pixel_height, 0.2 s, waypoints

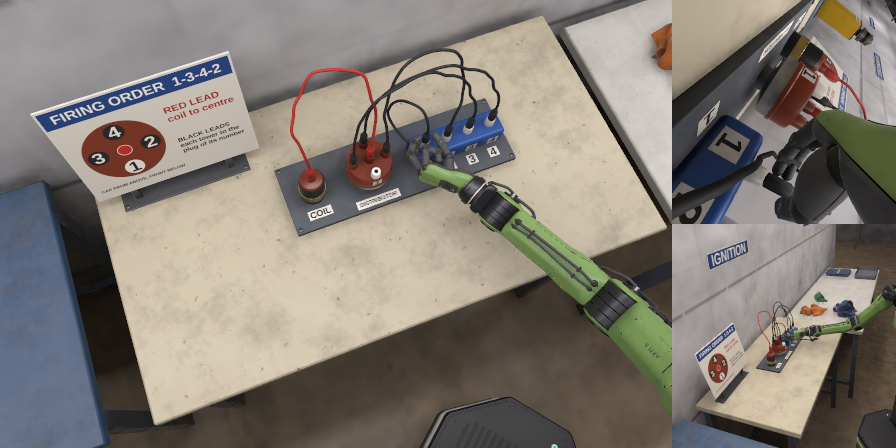R 195 1139 572, -18 3 98, -98 -4 -18, 19, tips 7 30 123, 24 64 125, 11 65 125, -10 43 57. Base. Camera 1242, 0 95 32, 100 0 0

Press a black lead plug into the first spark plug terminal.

R427138107497504495502t506498501i500501500m498500500r500499504 B500500500
